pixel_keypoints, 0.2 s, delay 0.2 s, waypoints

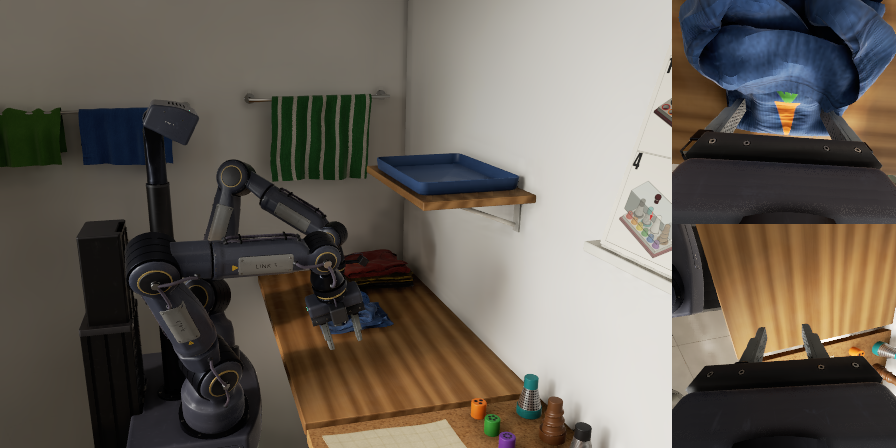R 18 243 1324, 22 84 50, 95 -30 9, 50. L -6 247 1729, 1 96 27, 22 26 -94, 109. Base. Camera 729, -1 -96 -27

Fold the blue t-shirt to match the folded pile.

R495603500 L487572496493649494483619499 B500500500
